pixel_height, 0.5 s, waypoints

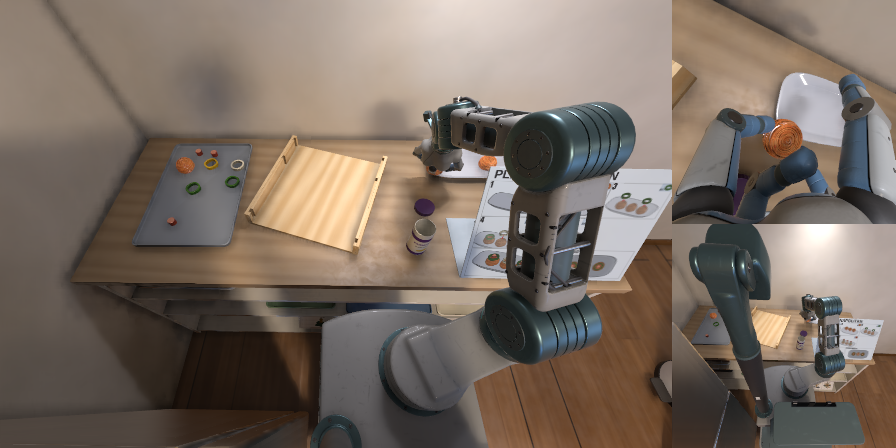R 309 615 613, 23 87 43, 88 0 -47, 45, tips 0 -30 157, 100 0 155, 0 35 160, 24 0 99. Base. Head 0 58. Camera 699, 0 84 54, 100 0 0

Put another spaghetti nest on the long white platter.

R465153073501520499485t500511496i500500500m500482494r500500500 B500500500
